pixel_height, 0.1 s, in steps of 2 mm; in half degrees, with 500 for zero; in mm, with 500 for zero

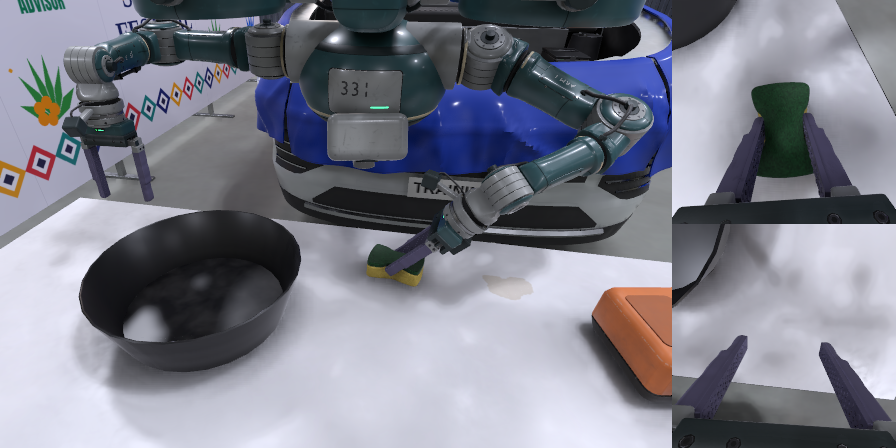R -402 361 684, -1 100 -4, -99 0 16, 80. L 108 447 582, -62 75 23, 35 1 94, 40. Camera 1221, 0 53 85, 100 0 0

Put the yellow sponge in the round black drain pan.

R125191430 L399249386501500500498
